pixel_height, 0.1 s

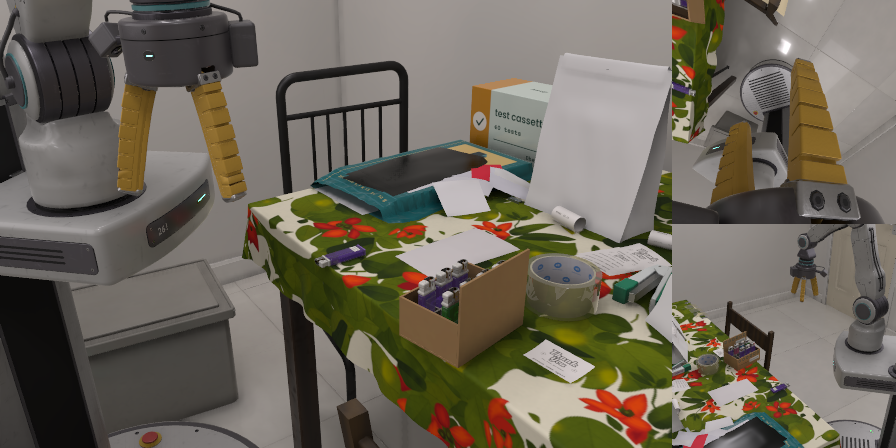R -136 190 529, 0 100 0, -28 0 -96, 86. Camera 441, -2 41 91, 100 4 0

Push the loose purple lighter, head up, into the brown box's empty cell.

R224189225500498500464
